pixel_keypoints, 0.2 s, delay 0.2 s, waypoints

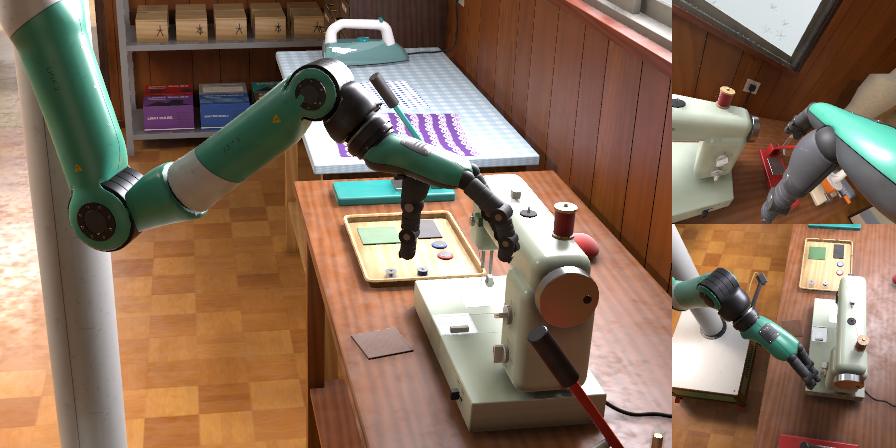R 156 28 1348, 25 92 32, 85 -5 -52, 119, tips 21 -14 152, 30 130 154, 6 130 155. Camera 863, 1 -92 -40

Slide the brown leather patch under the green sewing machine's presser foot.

R542421568522557550616519585i500500500m500500500
